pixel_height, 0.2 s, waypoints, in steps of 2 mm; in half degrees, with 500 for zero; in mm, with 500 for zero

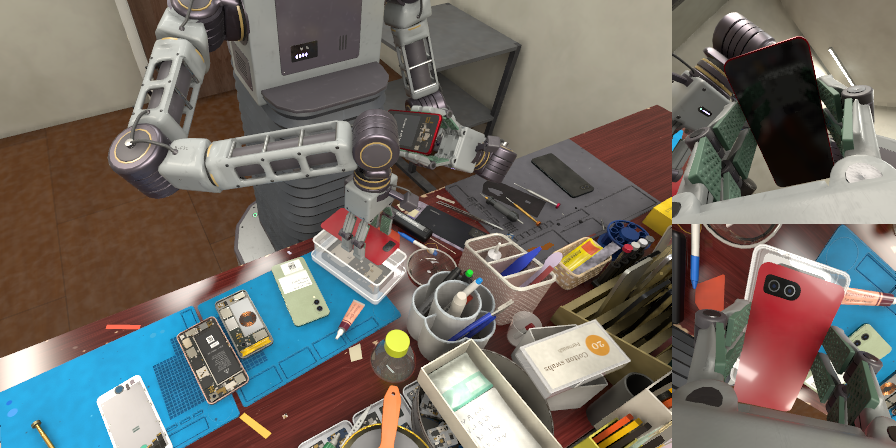R 67 640 548, 0 100 1, -66 1 -75, 71. L 159 480 663, -82 -51 -27, 27 -75 60, 71. Camera 1505, 1 74 67, 100 -1 0

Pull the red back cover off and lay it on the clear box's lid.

R365243420499501501490 L418132513500500500490
